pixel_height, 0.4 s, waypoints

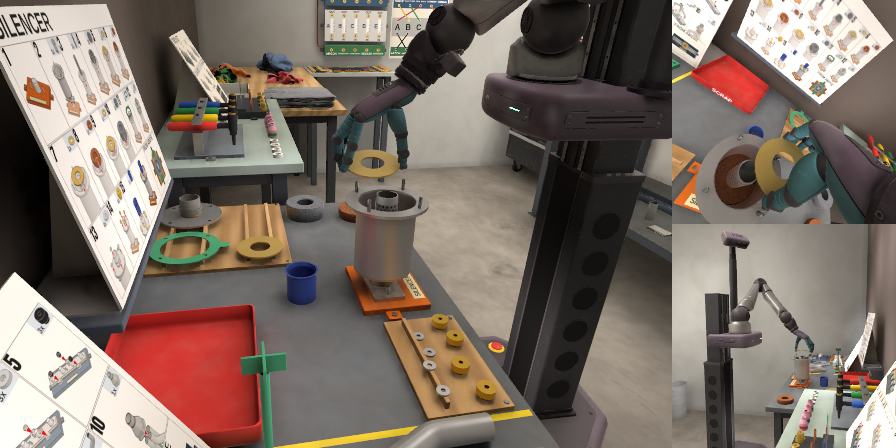R 68 241 761, 0 100 0, -99 0 -14, 86, tips 15 -3 125, 21 98 126, 4 98 125, -13 95 121, -28 96 107. Base. Camera 469, 1 42 91, 100 -2 0

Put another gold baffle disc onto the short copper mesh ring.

R389184200500503500485t500514501i499497500m501495500r500500500l500501499 B500500500
